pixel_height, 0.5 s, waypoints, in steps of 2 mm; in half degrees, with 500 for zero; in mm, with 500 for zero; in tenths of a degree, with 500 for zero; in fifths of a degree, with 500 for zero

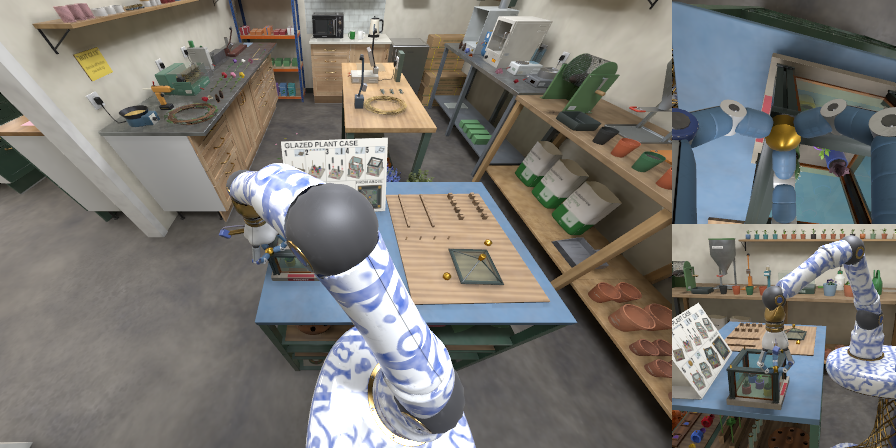R -197 563 381, 0 100 0, 28 0 96, 19, tips 0 -18 132, 15 8 132, -15 9 132. Base. Head 0 49. Camera 1606, 0 75 66, 100 0 0

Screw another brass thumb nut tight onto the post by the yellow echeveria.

R269251522499635500486t500507496i489495493m510492492 B500500500 E499500
